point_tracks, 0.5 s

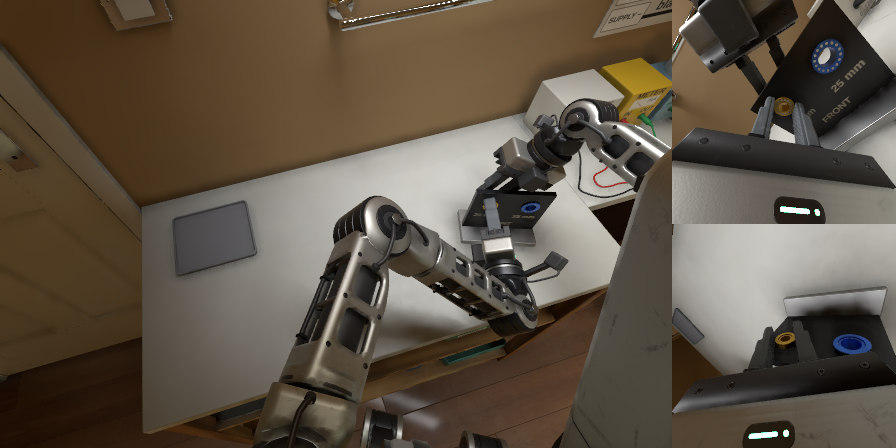R 303 -59 728, -40 47 78, 91 27 30, 27. L 299 -27 711, 7 -84 53, 43 51 75, 27. Base. Camera 690, -4 -54 -84
0: (539.4, 155.4, 0.634)
1: (479.3, 189.5, 0.721)
2: (497.9, 196.5, 0.735)
10: (500.8, 265.2, 0.647)
11: (491.6, 215.3, 0.729)
12: (488.8, 202.3, 0.694)
base: (0.000, 0.000, 0.000)

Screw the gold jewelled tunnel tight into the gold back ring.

0: (539.1, 155.5, 0.635)
1: (484.1, 191.3, 0.725)
2: (492.5, 194.5, 0.732)
10: (500.7, 265.6, 0.647)
11: (487.3, 212.3, 0.720)
12: (493.5, 206.7, 0.704)
